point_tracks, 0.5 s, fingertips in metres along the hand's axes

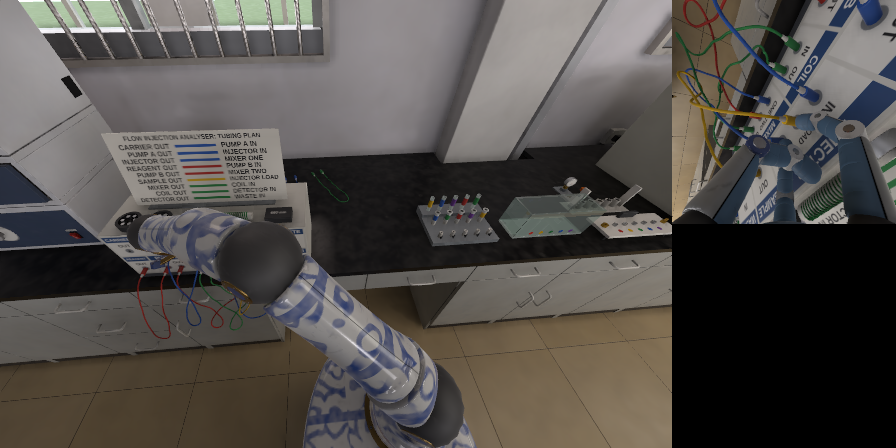R -365 83 704, -2 26 97, -5 -96 26, 33, tips 0 28 100, 19 13 143, -18 13 143. Base. Head -5 47. Camera 747, 0 -68 -73
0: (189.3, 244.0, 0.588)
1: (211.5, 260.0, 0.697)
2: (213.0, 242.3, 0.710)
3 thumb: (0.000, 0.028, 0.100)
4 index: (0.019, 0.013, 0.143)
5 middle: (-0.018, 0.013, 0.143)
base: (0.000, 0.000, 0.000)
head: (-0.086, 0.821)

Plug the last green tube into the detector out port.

0: (184.5, 242.2, 0.569)
1: (208.3, 258.1, 0.679)
2: (209.8, 241.6, 0.691)
3 thumb: (0.000, 0.029, 0.102)
4 index: (0.016, 0.009, 0.147)
5 middle: (-0.016, 0.010, 0.146)
